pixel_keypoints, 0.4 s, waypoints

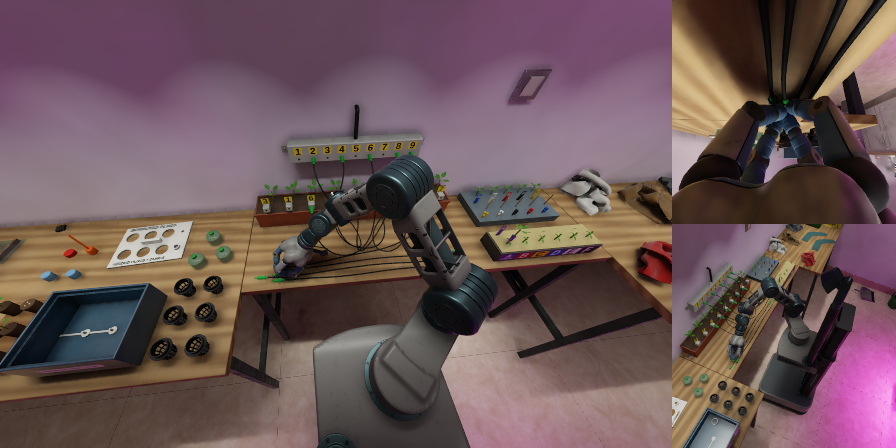R -194 155 777, -61 61 50, -38 33 -87, 0, tips 0 -7 158, 17 0 160, 0 6 158, -11 0 160. Base. Head -8 50. Camera 724, 0 -64 -76

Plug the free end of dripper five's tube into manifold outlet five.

R462536501t500526482i458500470m500465472r540500469 B500500500
